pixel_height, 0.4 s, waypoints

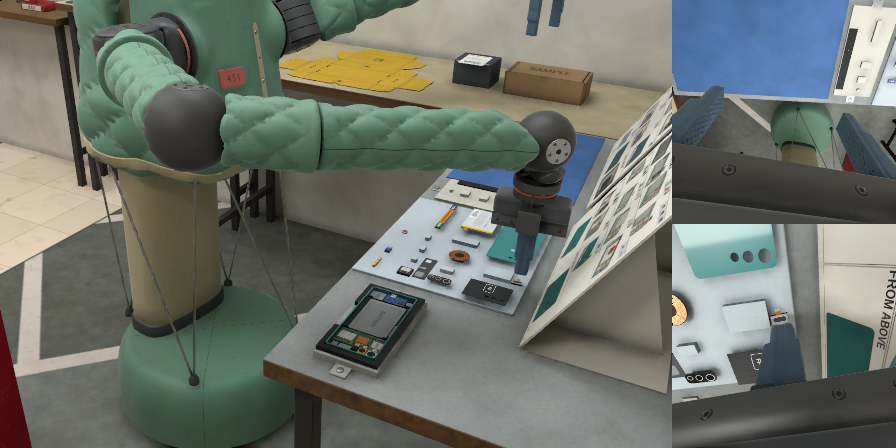R 312 556 942, 0 100 0, 93 0 -37, 0. L 433 283 1446, 0 100 0, -60 0 -80, 110. Camera 600, 2 46 89, 100 -3 0

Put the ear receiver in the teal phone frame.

R520276022500501501500 L543024317
